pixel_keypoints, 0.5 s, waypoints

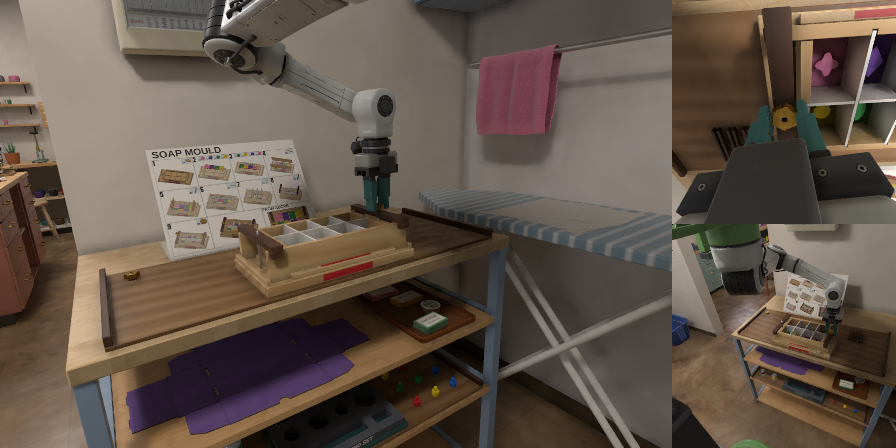R 99 -46 928, 5 97 26, -78 20 -59, 29. Base. Camera 1162, -5 -96 -26

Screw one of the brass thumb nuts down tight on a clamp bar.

R539394500546468492533471510 B500500500
